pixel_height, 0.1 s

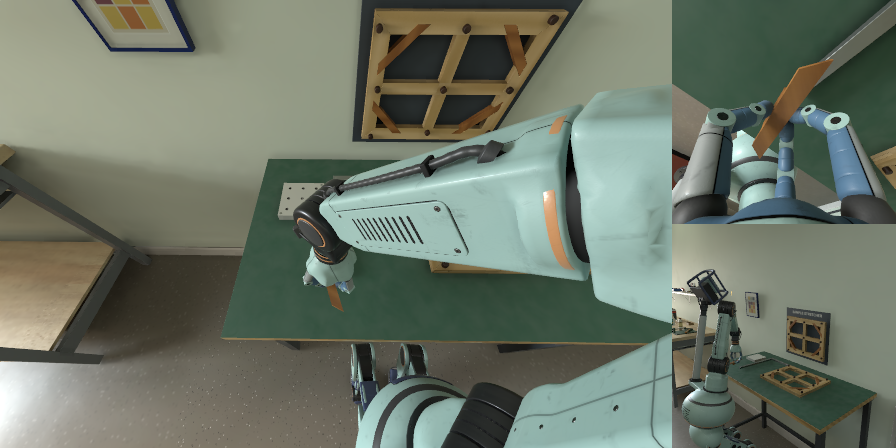R -8 495 177, 0 100 0, 96 0 29, 15, tips 0 -22 146, 9 9 143, -9 9 143. Base. Camera 560, 0 83 55, 100 0 0

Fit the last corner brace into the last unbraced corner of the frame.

R351262067500518499485t500511495i496494496m504494497
